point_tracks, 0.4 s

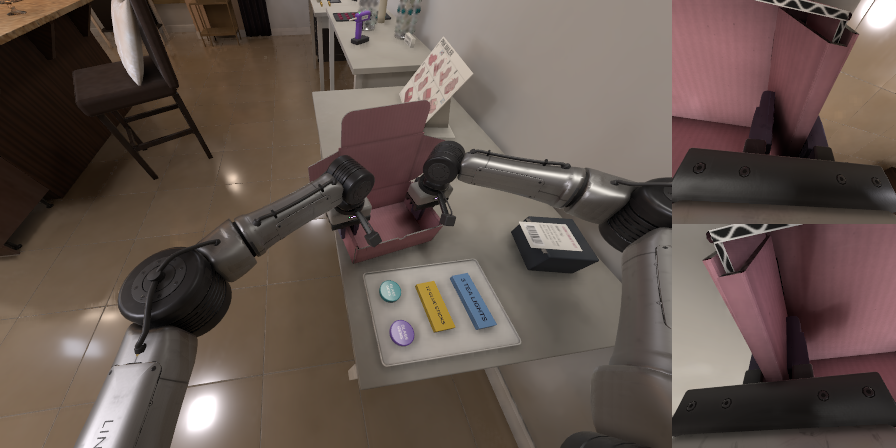R 237 -35 637, -1 58 81, -95 25 -19, 9. L 28 13 581, 1 57 82, -95 26 -18, 20. Base. Head -22 55. Camera 533, 0 -58 -81
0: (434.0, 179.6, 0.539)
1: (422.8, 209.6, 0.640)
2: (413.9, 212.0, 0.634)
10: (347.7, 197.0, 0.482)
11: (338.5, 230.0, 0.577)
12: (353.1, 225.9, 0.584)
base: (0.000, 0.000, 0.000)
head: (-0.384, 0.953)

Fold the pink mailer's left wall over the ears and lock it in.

0: (433.8, 180.8, 0.541)
1: (421.7, 210.8, 0.641)
2: (415.5, 212.5, 0.637)
10: (346.9, 195.7, 0.479)
11: (339.2, 228.9, 0.574)
12: (350.3, 225.8, 0.580)
base: (0.000, 0.000, -0.001)
